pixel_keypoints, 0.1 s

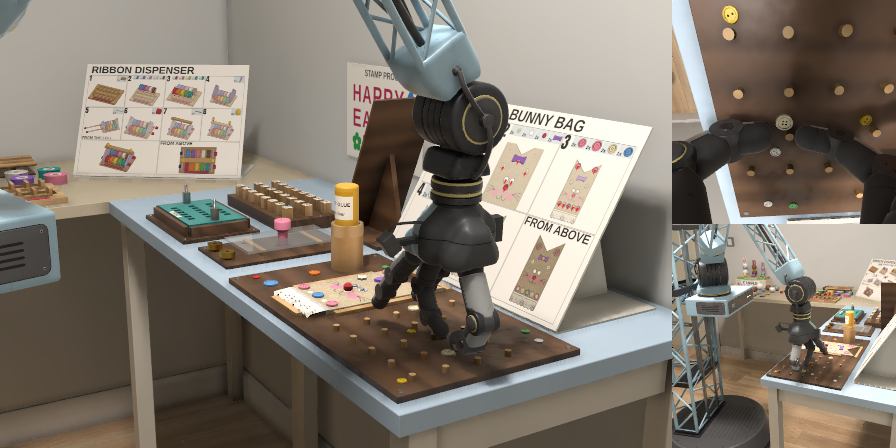R 138 142 1058, -1 96 29, -42 -26 87, 18, tips 0 -22 158, 30 124 157, 0 20 160, -30 125 157. Base. Camera 426, 0 -97 -26

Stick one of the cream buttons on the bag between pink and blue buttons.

R614540504619689502600669505t500500500i500500500m500500500r500499501 B500500500
